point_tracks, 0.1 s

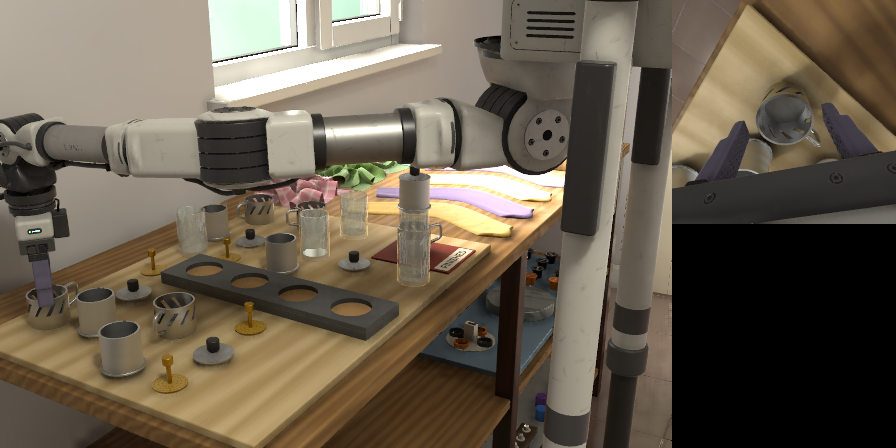R -432 93 1171, 2 94 34, -35 -31 89, 77. Base. Camera 540, -2 -94 -33
0: (32.0, 208.9, 1.130)
1: (44.6, 298.4, 1.128)
2: (43.3, 273.4, 1.214)
base: (0.000, 0.000, 0.000)

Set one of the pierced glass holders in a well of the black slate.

0: (34.1, 222.5, 1.138)
1: (46.4, 308.2, 1.146)
2: (45.4, 288.5, 1.211)
